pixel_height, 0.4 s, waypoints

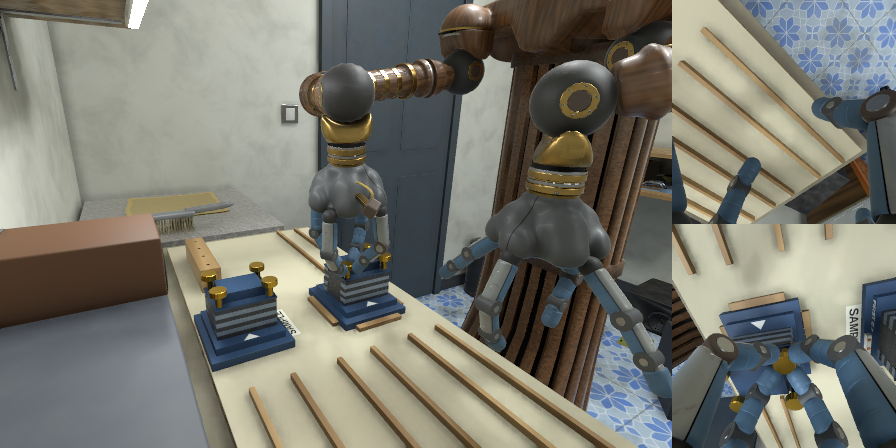R 25 267 614, 3 99 11, -88 -2 47, 19, tips 0 -20 176, 20 0 176, 0 19 177, -19 0 176. L 256 276 435, 0 100 0, 87 0 49, 88, tips 0 54 179, 146 0 158, 0 -54 179, -146 0 157. Camera 391, 1 31 95, 100 -2 0

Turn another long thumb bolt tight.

R345261124500511501486t500509496i484500491m500483491r516499491 L524325115500500500499t500500500i501500500m500500500r500500501
